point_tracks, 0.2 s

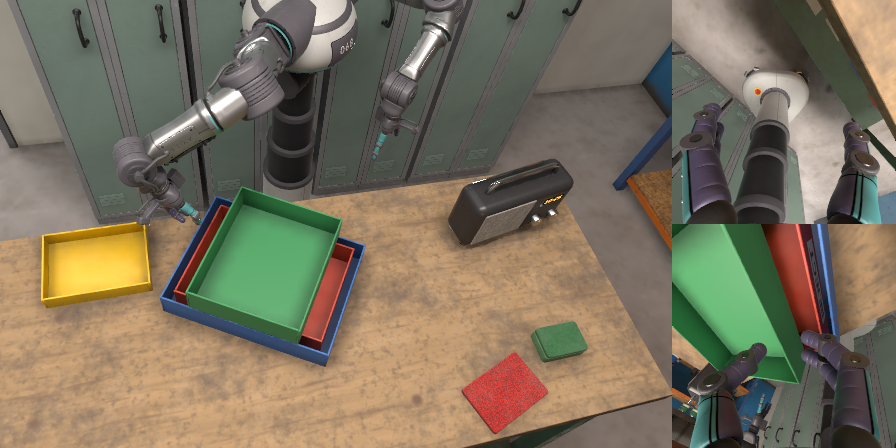R -269 -11 1059, 31 52 80, -82 -28 50, 25, tips 0 -18 96, 8 18 97, -8 18 97. L 116 -191 1368, -12 55 83, -51 68 -53, 83, tips 0 50 96, 8 -49 97, -8 -49 97. Camera 1926, 12 -55 -82
0: (152.1, 179.5, 0.963)
1: (197.4, 220.4, 1.048)
2: (180.7, 213.8, 1.070)
3: (0.000, -0.018, 0.096)
4: (0.008, 0.018, 0.097)
5: (-0.008, 0.018, 0.097)
10: (393.7, 106.5, 1.269)
11: (373.3, 156.2, 1.341)
12: (393.4, 129.9, 1.395)
13: (0.000, 0.050, 0.096)
14: (0.008, -0.049, 0.097)
15: (-0.008, -0.049, 0.097)

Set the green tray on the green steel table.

0: (166.8, 185.7, 0.963)
1: (213.8, 221.2, 1.051)
2: (195.6, 216.6, 1.072)
3: (0.000, -0.019, 0.096)
4: (0.008, 0.017, 0.097)
5: (-0.008, 0.017, 0.097)
